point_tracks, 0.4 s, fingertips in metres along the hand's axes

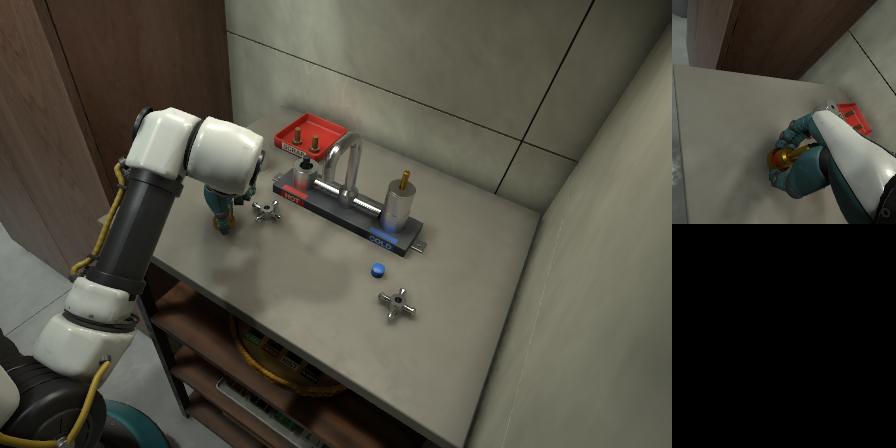R -183 -10 663, -11 71 70, -24 -70 67, 27, tips 15 25 124, 24 68 125, 6 67 125, -10 40 64, -21 40 58. Base. Camera 500, 11 -71 -70
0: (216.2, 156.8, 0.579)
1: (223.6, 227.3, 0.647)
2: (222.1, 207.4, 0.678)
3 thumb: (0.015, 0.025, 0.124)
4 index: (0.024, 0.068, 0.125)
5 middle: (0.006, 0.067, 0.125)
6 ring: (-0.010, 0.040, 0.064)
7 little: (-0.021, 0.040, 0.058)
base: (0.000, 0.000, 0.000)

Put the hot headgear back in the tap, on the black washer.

0: (215.6, 149.1, 0.571)
1: (223.0, 218.1, 0.644)
2: (221.6, 204.5, 0.665)
3 thumb: (0.016, 0.041, 0.121)
4 index: (0.023, 0.061, 0.123)
5 middle: (0.006, 0.059, 0.122)
6 ring: (-0.010, 0.040, 0.060)
7 little: (-0.021, 0.040, 0.055)
